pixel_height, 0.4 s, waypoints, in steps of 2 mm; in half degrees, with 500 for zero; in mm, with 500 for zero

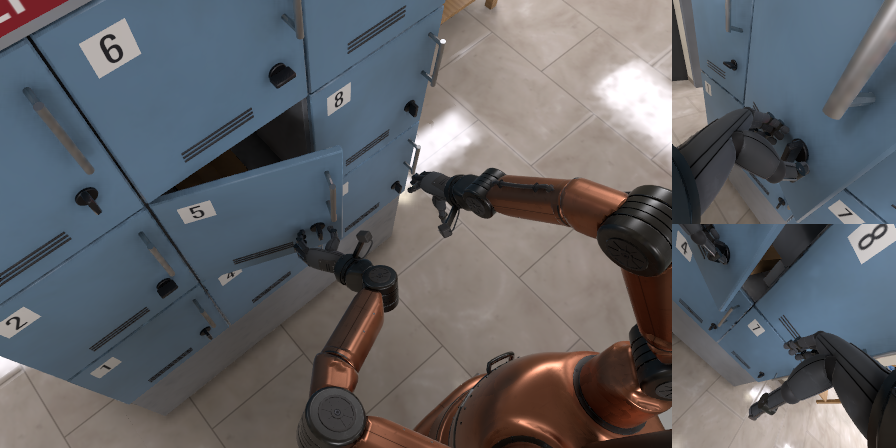R 188 1096 546, 0 100 0, -64 0 77, 81, tips 13 -10 103, 18 89 104, 3 90 105, -11 90 102. L -51 1132 496, -12 45 89, 98 -8 17, 47, tips 13 -10 104, 18 -69 105, 3 -69 105, -10 -71 102. Camera 2059, -1 91 41, 100 1 0

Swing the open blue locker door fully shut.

R427203481 L304204463500470500500t499501500i500500500m500500500r500500500
